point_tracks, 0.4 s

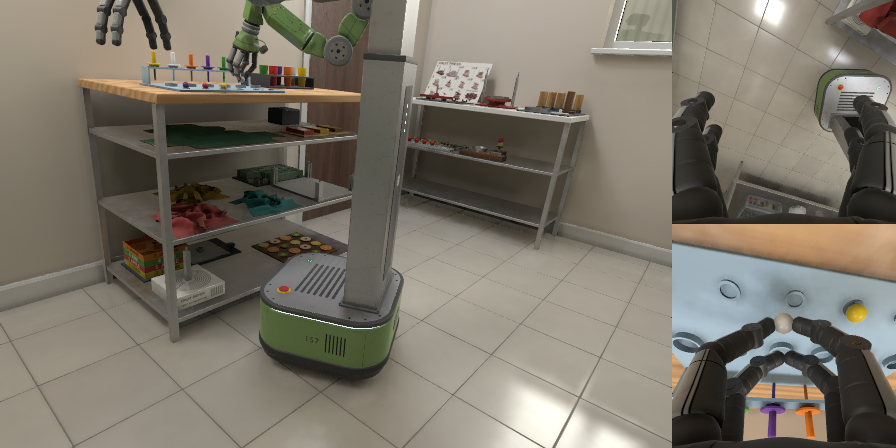R -346 -532 1513, -36 80 48, -52 26 -81, 13, tips 18 -15 147, 18 15 147, -18 7 144, -18 -7 144. L -414 -379 878, -7 94 35, 29 -31 90, 126, tips 18 74 147, 18 -74 147, -18 -74 147, -18 74 147. Base. Camera 962, 7 -94 -34
0: (246.6, 40.0, 1.455)
1: (241.2, 74.0, 1.527)
2: (234.6, 73.7, 1.500)
3: (0.018, -0.015, 0.147)
4: (0.018, 0.015, 0.147)
5: (-0.018, 0.007, 0.144)
6: (-0.018, -0.007, 0.144)
10: (129.5, -25.8, 0.837)
11: (158.8, 42.7, 0.944)
12: (108.0, 37.2, 0.812)
13: (0.018, 0.074, 0.147)
14: (0.018, -0.074, 0.147)
15: (-0.018, -0.074, 0.147)
16: (-0.018, 0.074, 0.147)
base: (0.000, 0.000, 0.000)

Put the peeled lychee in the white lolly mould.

0: (256.5, 35.3, 1.531)
1: (250.3, 67.9, 1.599)
2: (246.4, 67.7, 1.583)
3: (0.018, -0.008, 0.144)
4: (0.018, 0.005, 0.143)
5: (-0.018, 0.005, 0.143)
6: (-0.018, -0.005, 0.144)
10: (129.7, -25.9, 0.837)
11: (158.8, 42.7, 0.945)
12: (108.1, 37.1, 0.812)
